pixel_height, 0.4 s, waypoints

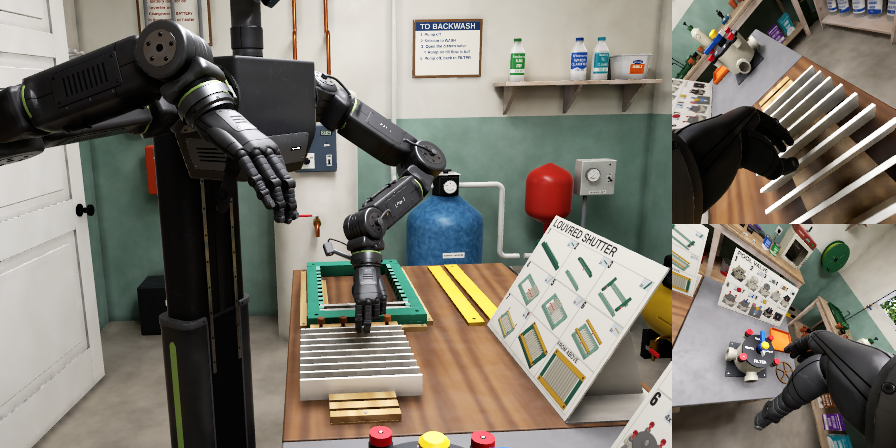R -97 126 668, 0 100 0, 86 0 -50, 81, tips 13 -10 103, 18 89 104, 3 90 105, -11 90 102, -24 88 86. L 44 452 1105, -2 99 14, -5 -14 99, 15, tips 13 -25 104, 20 -53 105, 5 -53 105, -8 -34 55, -17 -33 50. Base. Camera 539, 0 21 98, 100 2 0

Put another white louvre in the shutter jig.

R254207413 L360353078471499498501t500500500m500499500r500500500l499500499 B500500500
